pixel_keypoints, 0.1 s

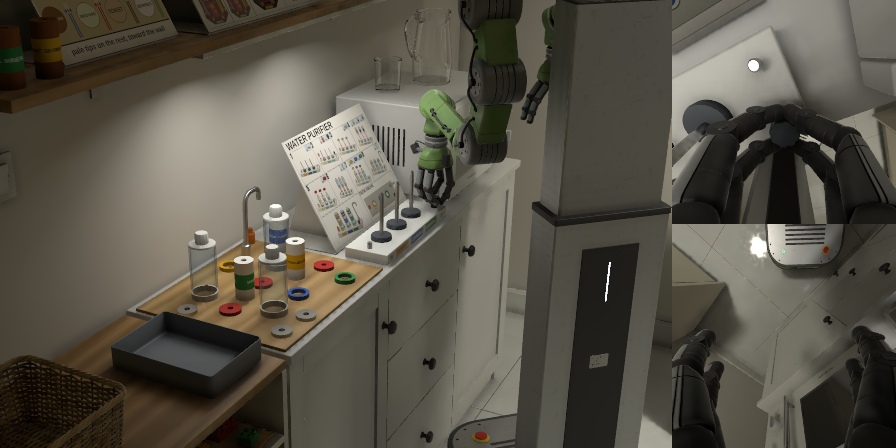R 573 -288 2514, 1 93 38, -96 11 -25, 126, tips 18 -74 147, 18 74 147, -18 74 147, -18 -74 147. L 261 -67 2536, 0 93 37, 80 -23 55, 0, tips 19 5 145, 18 -7 145, -18 -8 146, -18 10 146. Base. Camera 1749, -1 -93 -38

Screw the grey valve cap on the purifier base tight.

R718269500739333500689339500 L599396500601460499593460502t499493496i500514493m500514493r500485493 B500500500
